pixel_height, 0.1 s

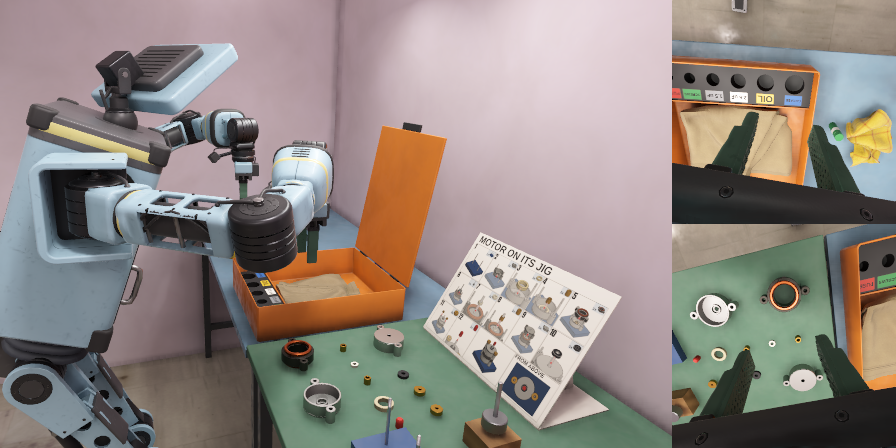R -49 351 977, 0 100 -1, -37 1 93, 60. L -260 338 1366, 0 100 0, -21 0 98, 49. Base. Camera 642, 1 28 96, 100 -5 0

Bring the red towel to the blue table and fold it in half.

R306251291 L243200304 B463481503
